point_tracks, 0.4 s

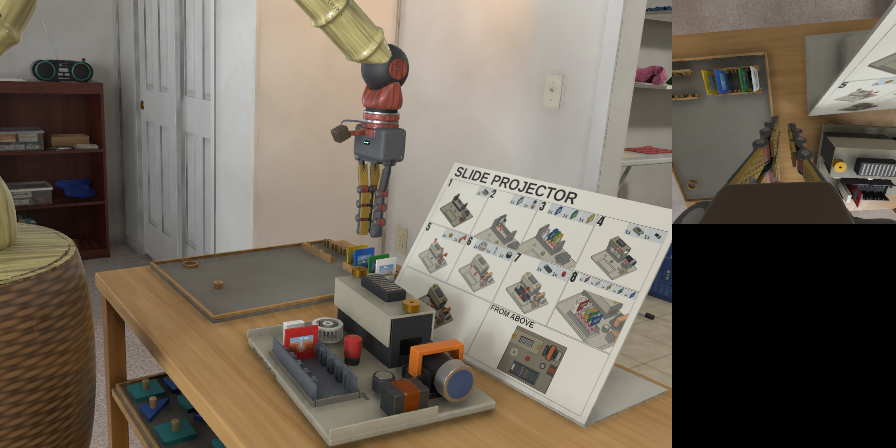R 67 2 1185, -6 97 23, 52 23 -82, 12. Base. Camera 435, 5 -97 -24
0: (376.9, 158.5, 1.157)
1: (366.8, 222.3, 1.198)
2: (376.8, 226.4, 1.172)
base: (0.000, 0.000, 0.000)

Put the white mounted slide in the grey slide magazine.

0: (389.4, 172.8, 1.249)
1: (379.7, 231.4, 1.291)
2: (389.6, 235.5, 1.265)
